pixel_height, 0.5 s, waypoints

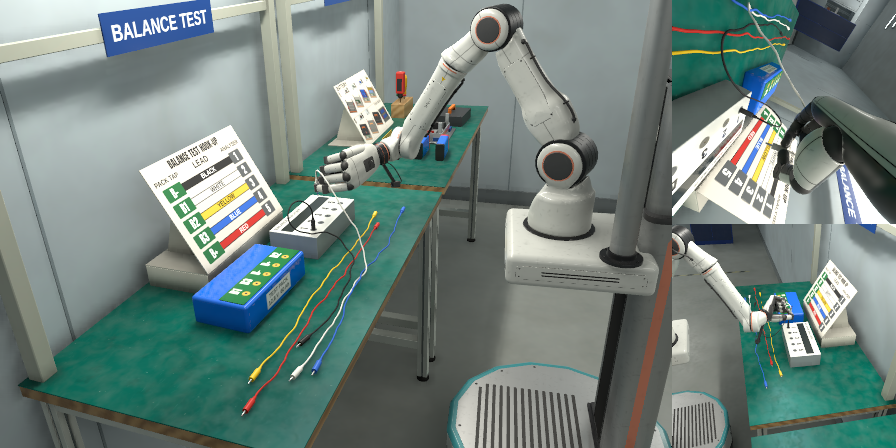R -90 566 1515, -96 23 18, -19 -1 -98, 0, tips 24 53 154, 26 77 157, 9 64 89, -14 61 80, -31 59 72. Base. Camera 756, -2 42 91, 100 5 0

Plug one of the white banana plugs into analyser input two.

R315194157495500503501t502514494i503486492m500500500r499500500l501500500
